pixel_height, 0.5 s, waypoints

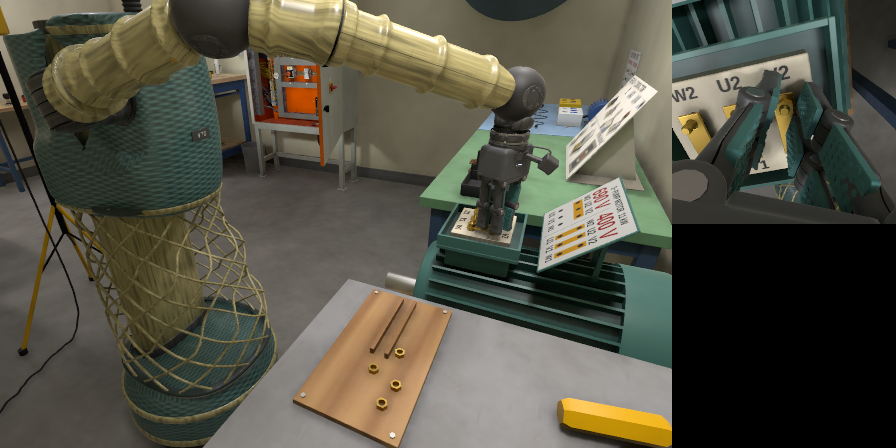R 296 330 664, 0 100 -1, -84 0 -54, 17. Base. Camera 420, -1 44 90, 100 3 0

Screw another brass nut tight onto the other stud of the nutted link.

R494220089500379501500
